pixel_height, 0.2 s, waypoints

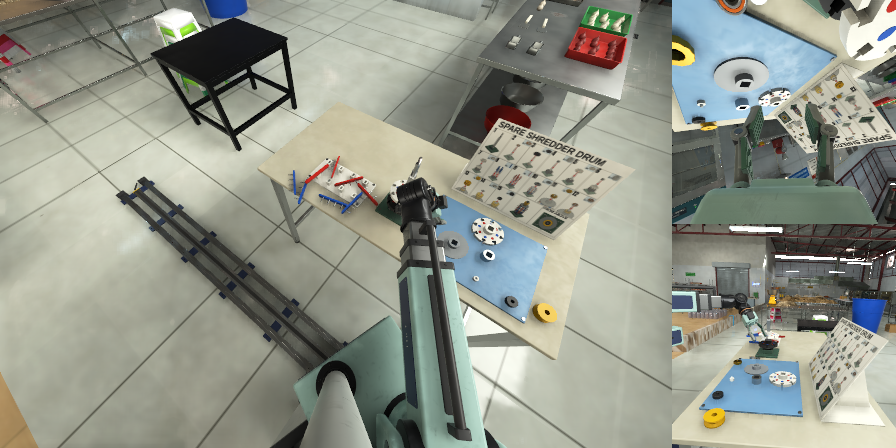R 356 645 406, 65 73 20, 0 -27 96, 55. Base. Camera 783, 0 87 49, 100 0 0

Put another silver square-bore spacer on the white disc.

R459223117495505501500 B500500500
